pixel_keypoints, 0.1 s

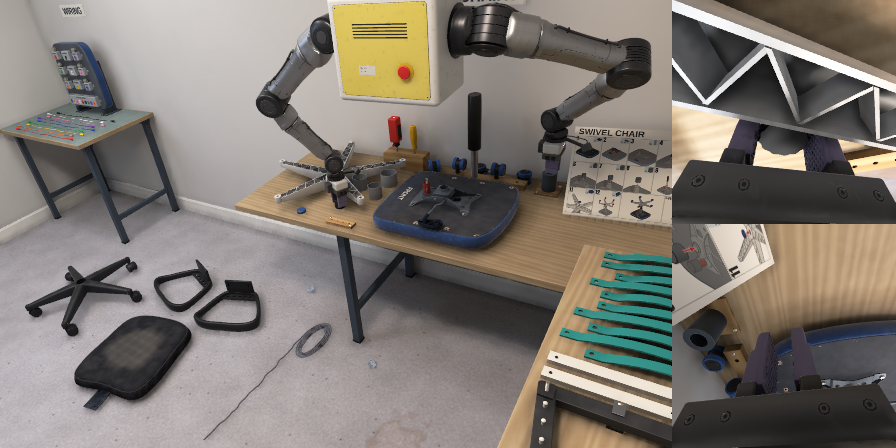R 722 -186 1693, 14 85 51, -54 50 -68, 18. L 15 -92 2017, 14 84 52, 43 42 -80, 43. Base. Camera 1640, -14 -84 -52

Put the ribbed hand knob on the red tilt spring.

L499417495505462497499455492 B500500500
